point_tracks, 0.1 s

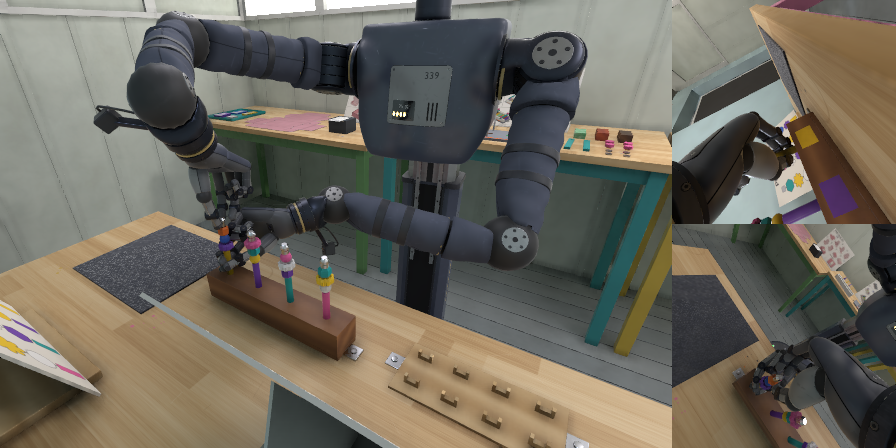R -189 -12 594, 5 92 39, 18 -40 90, 20, tips 15 29 124, 24 64 125, 6 65 125, -10 40 66, -22 40 58. L -190 68 627, -53 61 -59, 83 24 -50, 0, tips 15 -40 123, 24 -54 126, 6 -48 125, -10 -43 56, -22 -42 51. Base. Camera 407, -3 -89 -46
0: (207.0, 142.6, 0.546)
1: (214.8, 220.3, 0.576)
2: (226.2, 211.2, 0.612)
3: (0.015, 0.029, 0.124)
4: (0.024, 0.064, 0.125)
5: (0.006, 0.065, 0.125)
6: (-0.010, 0.040, 0.066)
7: (-0.022, 0.040, 0.058)
10: (270.2, 220.7, 0.698)
11: (230.3, 263.8, 0.622)
12: (222.5, 260.5, 0.632)
13: (0.015, -0.040, 0.123)
14: (0.024, -0.054, 0.126)
15: (0.006, -0.048, 0.125)
16: (-0.010, -0.043, 0.056)
17: (-0.022, -0.042, 0.051)
base: (0.000, 0.000, 0.000)

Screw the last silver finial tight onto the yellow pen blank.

0: (209.1, 141.1, 0.547)
1: (221.5, 218.5, 0.577)
2: (222.0, 209.8, 0.613)
6: (-0.010, 0.041, 0.066)
7: (-0.021, 0.040, 0.059)
10: (272.6, 219.2, 0.704)
11: (233.3, 261.7, 0.629)
12: (225.6, 258.4, 0.639)
13: (0.018, -0.072, 0.107)
14: (0.016, -0.026, 0.110)
15: (0.005, -0.039, 0.119)
16: (-0.010, -0.044, 0.056)
17: (-0.021, -0.041, 0.052)
